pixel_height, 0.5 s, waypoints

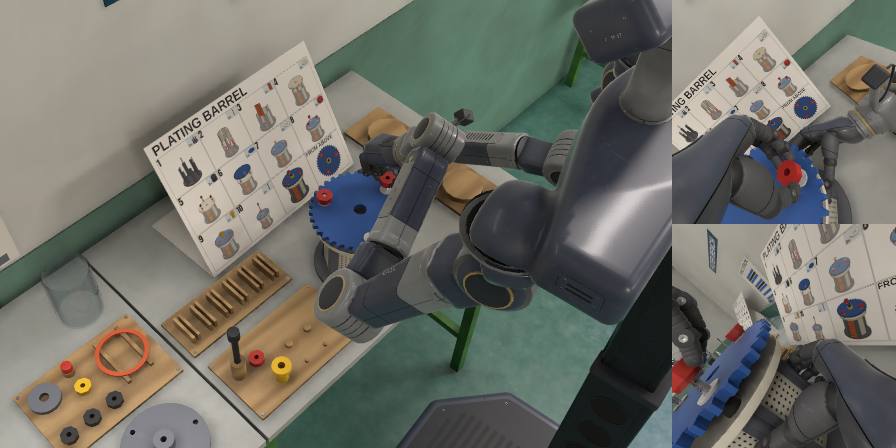R 81 1246 1016, -25 14 -96, -97 0 25, 87, tips 15 -8 124, 21 94 126, 4 94 126, -12 94 122, -28 91 108. L 120 1137 1010, 1 100 2, 67 1 -74, 21, tips 15 -28 124, 24 -64 126, 7 -64 125, -10 -42 56, -22 -42 51. Base. Camera 1331, 2 78 62, 100 -2 0

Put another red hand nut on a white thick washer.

R363211085500500500485t501528503i499482501m500492499r500496501l500500501 L386179187500500500485t503472490i498516495m500512495r500500500l501501500 B500500500
